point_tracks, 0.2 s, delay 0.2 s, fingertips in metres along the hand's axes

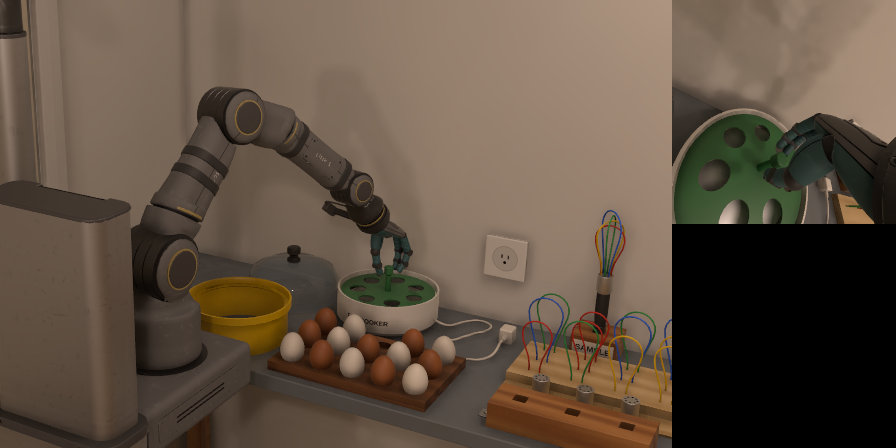R 102 85 2039, -1 94 34, 78 -21 59, 30, tips 13 18 104, 18 60 105, 4 61 105. Base. Camera 1701, 3 -94 -33
0: (389.1, 208.3, 1.998)
1: (377.7, 269.8, 2.024)
2: (397.1, 263.8, 2.054)
3 thumb: (0.013, 0.018, 0.104)
4 index: (0.018, 0.060, 0.105)
5 middle: (0.004, 0.061, 0.105)
base: (0.000, 0.000, 0.000)

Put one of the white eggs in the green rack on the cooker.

0: (398.7, 203.8, 1.956)
1: (383.6, 267.6, 1.978)
2: (410.0, 259.7, 2.016)
3 thumb: (0.013, 0.008, 0.104)
4 index: (0.018, 0.070, 0.105)
5 middle: (0.004, 0.070, 0.105)
